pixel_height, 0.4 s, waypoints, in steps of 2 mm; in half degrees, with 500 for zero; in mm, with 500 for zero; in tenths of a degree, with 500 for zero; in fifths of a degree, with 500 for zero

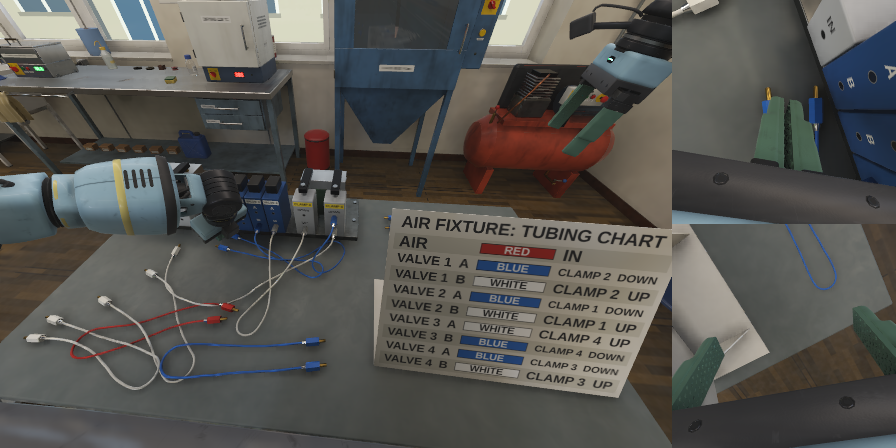R 408 180 419, -16 98 7, 39 0 92, 110. L -302 456 432, -39 87 31, 60 -1 80, 3. Base. Head 5 44. Camera 1370, 0 69 72, 100 0 0

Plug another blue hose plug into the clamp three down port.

R565132595 L221237452500499501503 B500500500 E501500
